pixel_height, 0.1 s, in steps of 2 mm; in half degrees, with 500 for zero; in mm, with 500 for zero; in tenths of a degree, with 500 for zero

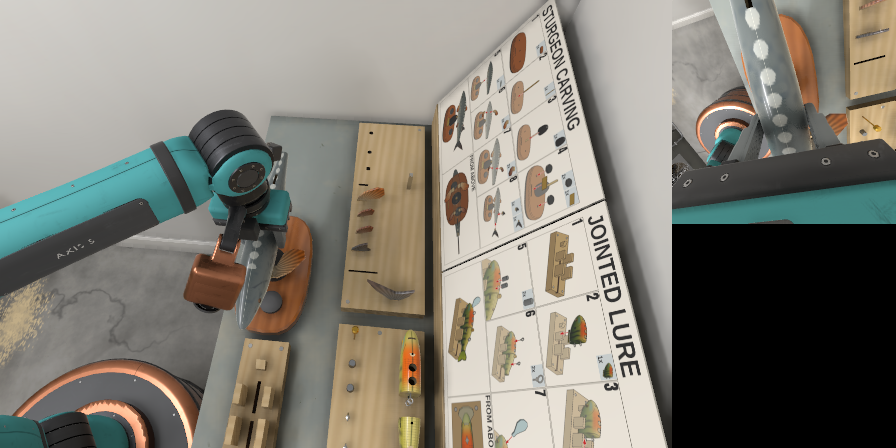R -139 629 334, 0 100 0, 99 0 -13, 52. Base. Camera 1645, -2 87 50, 100 3 0

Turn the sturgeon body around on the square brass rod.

R263239504500500500490
